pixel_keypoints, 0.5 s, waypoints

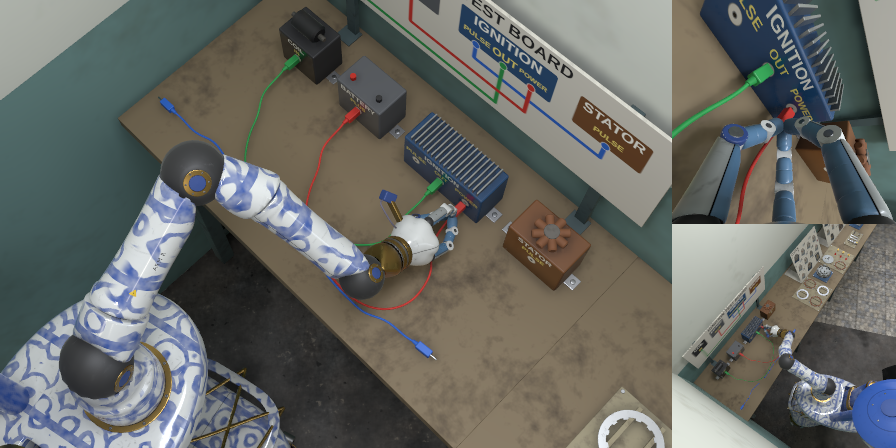R 203 -12 1609, 64 -39 66, 76 23 -61, 0, tips 0 -9 145, 6 3 145, -7 4 145. Camera 1550, -5 -38 -92

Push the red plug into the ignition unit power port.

R576522502611482500618484503t500503498i496498498m504497498
